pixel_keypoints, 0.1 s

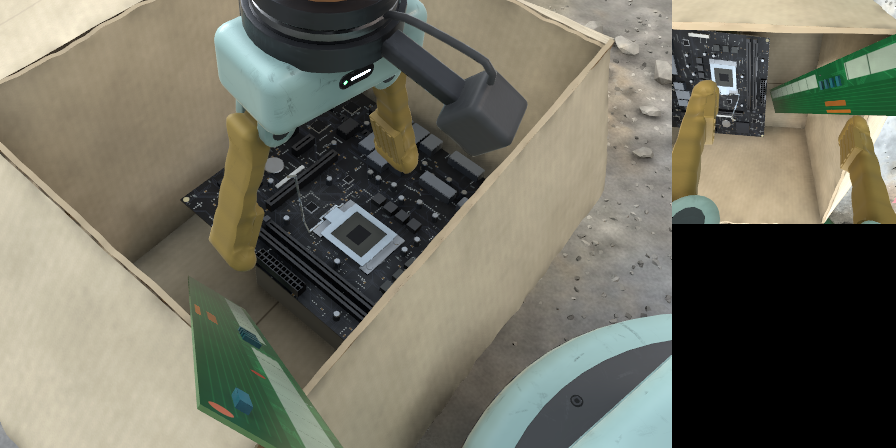R -10 -18 411, -3 59 81, -79 48 -38, 100. Camera 653, 3 -59 -81

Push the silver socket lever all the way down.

R485193509534401490425502525
